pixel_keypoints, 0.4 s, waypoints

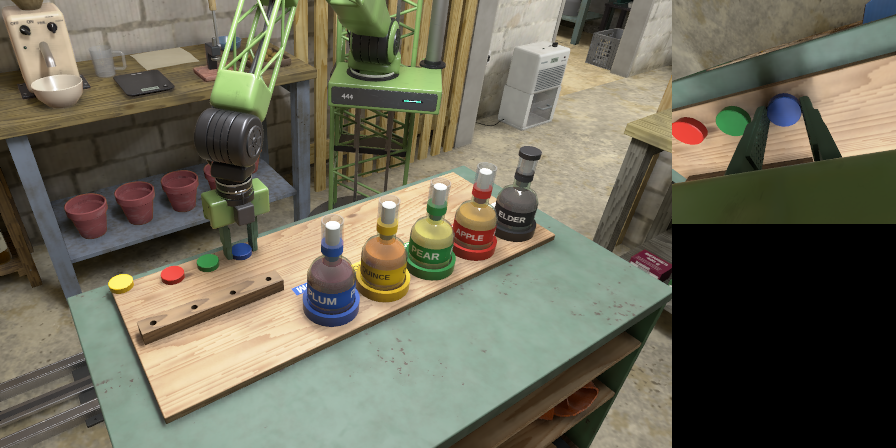R -183 54 994, -3 82 57, 84 -29 46, 40. Base. Camera 638, 2 -82 -58

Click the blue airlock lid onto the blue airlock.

R400457496399539505410533487 B500500500
